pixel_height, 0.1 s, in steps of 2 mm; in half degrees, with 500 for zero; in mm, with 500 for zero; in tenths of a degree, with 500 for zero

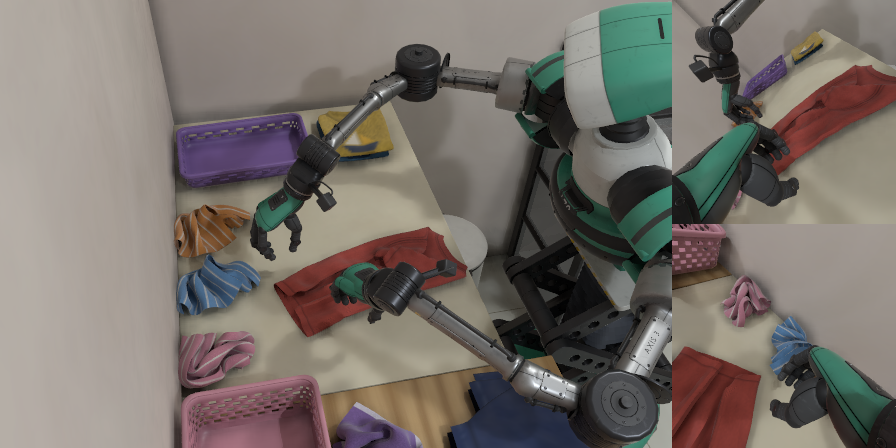R -108 935 894, 9 100 0, -95 9 -31, 29, tips 15 25 125, 21 69 126, 4 69 125, -12 69 122, -28 71 109. L 53 918 737, -4 100 8, 44 9 -89, 35, tips 15 -22 124, 21 -72 125, 4 -72 125, -12 -72 122, -28 -74 109. Base. Camera 1772, 0 69 72, 100 0 0

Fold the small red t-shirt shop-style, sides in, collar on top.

R278255417501516497499t500499500i500500500m500500500r500500500l500500500 L364305427500500500499t500500500i500500500m500500500r500500500l500500500 B500500500
